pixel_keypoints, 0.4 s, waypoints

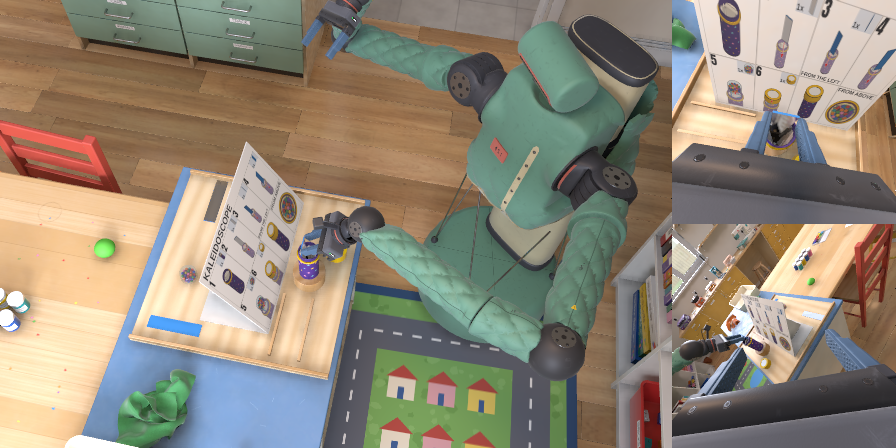R -47 -469 1806, -58 81 8, -55 -47 69, 110. L -71 52 1741, -68 24 69, 19 -85 49, 34. Base. Camera 1744, 2 -50 -87

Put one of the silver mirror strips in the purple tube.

R508180500495246500469225500 L503518511474518511469549508 B500500500
